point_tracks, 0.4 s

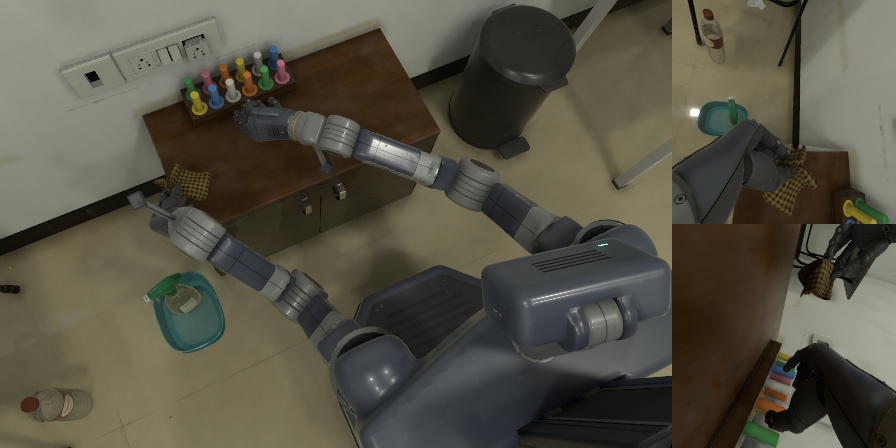R -176 -251 1148, -40 -65 64, -91 38 -17, 42, tips 15 8 124, 15 86 126, 6 44 74, -10 40 66, -22 39 59. L -326 -63 1054, -8 -68 73, 67 -58 -47, 2, tips 11 -37 124, 22 -53 126, 2 -55 129, -13 -49 122, -28 -49 109. Base. Camera 1479, 4 -32 -95
0: (271.5, 137.8, 1.071)
1: (267.1, 102.6, 1.153)
2: (240.5, 112.4, 1.143)
3: (0.015, 0.008, 0.124)
4: (0.015, 0.086, 0.126)
5: (0.006, 0.044, 0.074)
6: (-0.010, 0.040, 0.066)
7: (-0.022, 0.039, 0.059)
10: (161.7, 232.8, 0.966)
11: (174.4, 188.0, 1.049)
12: (168.7, 194.6, 1.059)
13: (0.011, -0.037, 0.124)
14: (0.022, -0.053, 0.126)
15: (0.002, -0.055, 0.129)
16: (-0.013, -0.049, 0.122)
17: (-0.028, -0.049, 0.109)
base: (0.000, 0.000, 0.000)

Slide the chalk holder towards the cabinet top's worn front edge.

0: (268.8, 137.7, 1.072)
1: (263.2, 102.1, 1.153)
2: (237.0, 112.5, 1.142)
4: (0.015, 0.085, 0.125)
5: (0.006, 0.044, 0.075)
7: (-0.021, 0.039, 0.059)
10: (161.7, 232.7, 0.966)
11: (174.2, 188.2, 1.049)
12: (168.9, 194.3, 1.059)
13: (0.020, -0.072, 0.108)
14: (0.019, -0.030, 0.116)
15: (0.005, -0.037, 0.120)
16: (-0.012, -0.047, 0.122)
